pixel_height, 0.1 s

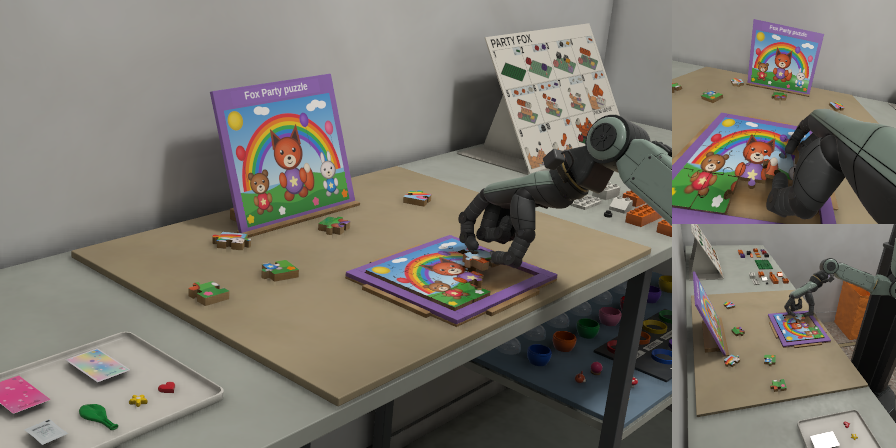R 253 544 1355, -35 91 -22, -55 -1 84, 21, tips 22 28 129, 23 83 130, 8 54 76, -13 52 68. Base. Camera 585, 2 35 94, 100 -6 0

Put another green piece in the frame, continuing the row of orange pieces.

R482258041500500500485t500507498i501494498m500499501r500500500 B500500500
